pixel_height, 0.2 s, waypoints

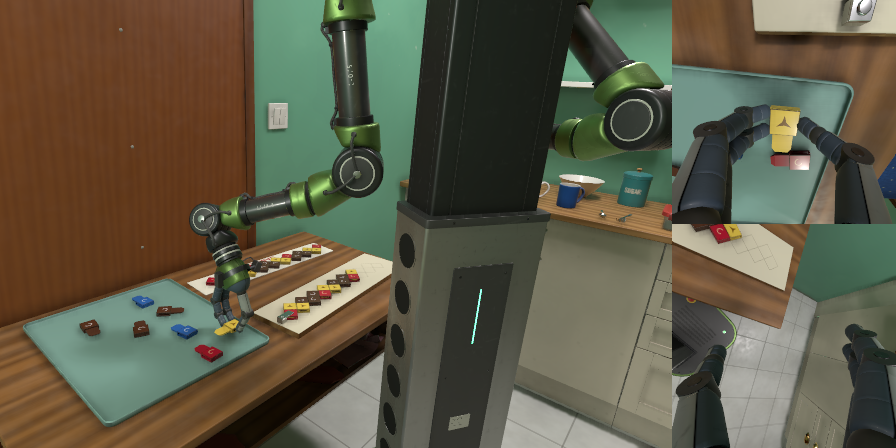R 332 325 1126, -17 83 53, 26 -49 84, 126, tips 0 -75 146, 12 74 147, -12 74 147. L -208 530 872, -1 100 0, 76 1 -64, 28, tips 0 23 145, 12 -22 146, -12 -22 146. Base. Camera 570, 1 31 95, 100 -5 0

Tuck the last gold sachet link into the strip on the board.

R453212244500500500500i500500500m500500500 L230300067501509509485t500494499i500505499m500504499 B500500500
